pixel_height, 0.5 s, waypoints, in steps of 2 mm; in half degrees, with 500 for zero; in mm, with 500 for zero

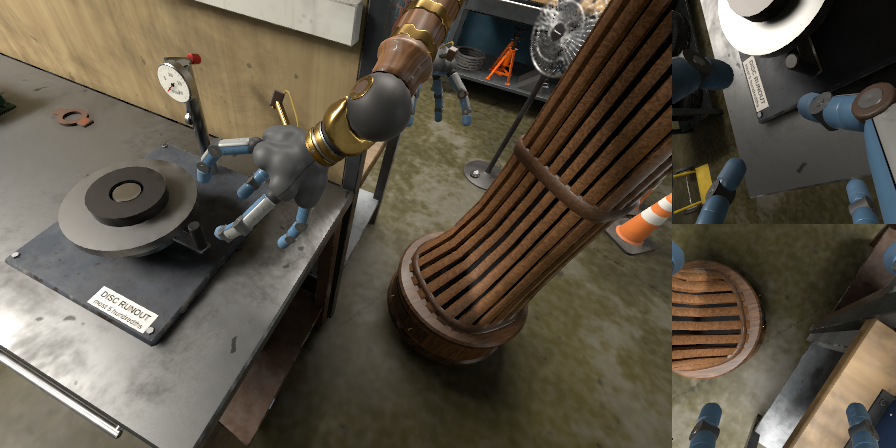R 286 484 784, 7 86 -50, -79 35 50, 195, tips 0 -110 179, 109 0 179, 0 109 179, -109 0 179. L -126 420 378, -71 70 2, 14 11 98, 77, tips 0 30 179, 67 0 179, 0 -67 179, -110 0 179. Camera 1559, 7 77 63, 100 -9 0

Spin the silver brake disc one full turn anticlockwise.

R424117537500500500500 L117171590511480526501t500500500i500500500m500500500
